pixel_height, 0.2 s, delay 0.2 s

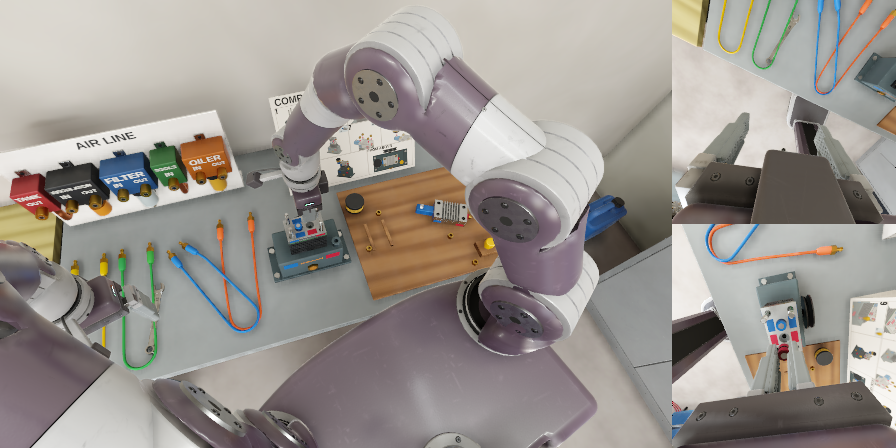R -58 679 400, 1 100 0, -28 0 96, 15. L -338 585 132, 0 100 0, 85 0 52, 94. Base. Camera 906, 0 88 48, 100 0 0

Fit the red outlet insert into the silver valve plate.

R307218196500500501485 L118327321500500500500 B500500500
